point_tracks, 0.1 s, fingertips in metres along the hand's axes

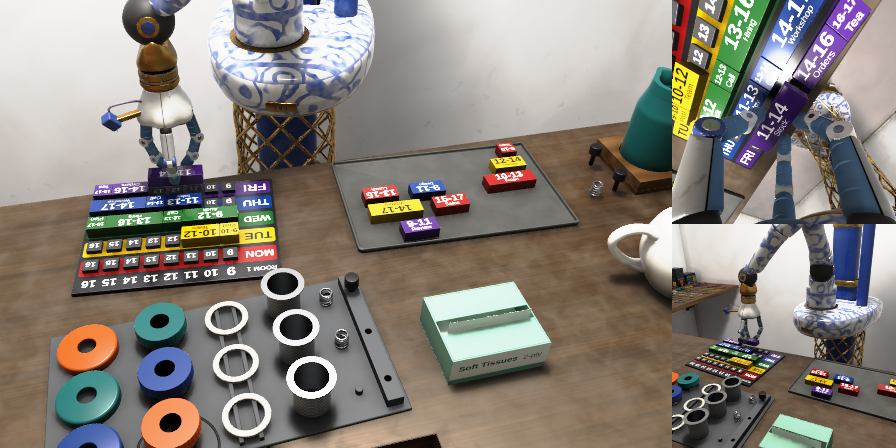R -274 -99 1079, 0 79 61, -18 -60 78, 30, tips 0 -32 147, 15 10 147, -16 10 147. Base. Camera 706, 1 -75 -66
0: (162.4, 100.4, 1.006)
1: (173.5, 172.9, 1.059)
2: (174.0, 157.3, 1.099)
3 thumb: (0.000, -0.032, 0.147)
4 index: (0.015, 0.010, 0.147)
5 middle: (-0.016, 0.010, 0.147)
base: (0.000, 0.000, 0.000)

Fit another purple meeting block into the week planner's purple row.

0: (161.5, 102.1, 1.011)
1: (172.3, 171.8, 1.070)
2: (173.2, 160.8, 1.098)
3 thumb: (0.000, -0.026, 0.145)
4 index: (0.013, 0.007, 0.145)
5 middle: (-0.015, 0.007, 0.146)
